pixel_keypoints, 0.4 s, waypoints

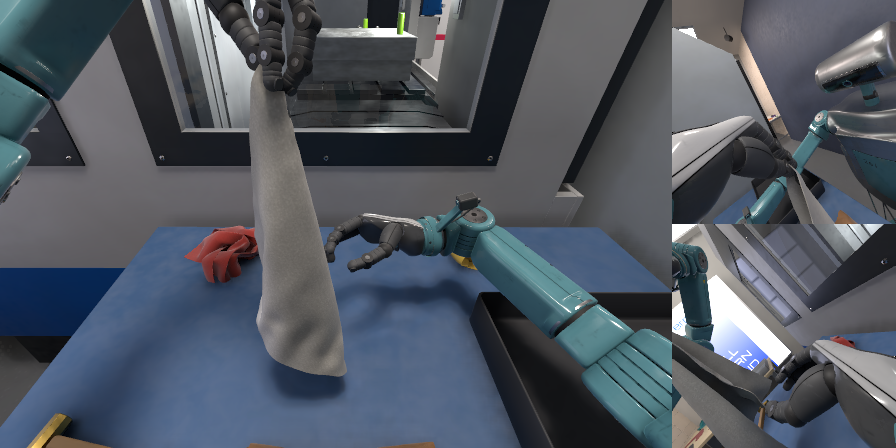R 11 48 455, -67 46 -58, -74 -39 55, 27, tips 15 26 124, 21 68 125, 4 67 125. L -49 -113 239, 25 96 11, -86 17 48, 0, tips 12 -46 124, 21 -50 126, 4 -53 126. Base. Head 0 36. Camera 469, 0 -81 -58

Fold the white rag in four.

R552494495517560497495540492t500500500i499500500m500500500 L390091500426285500446270500t507468485i497521490m501512494
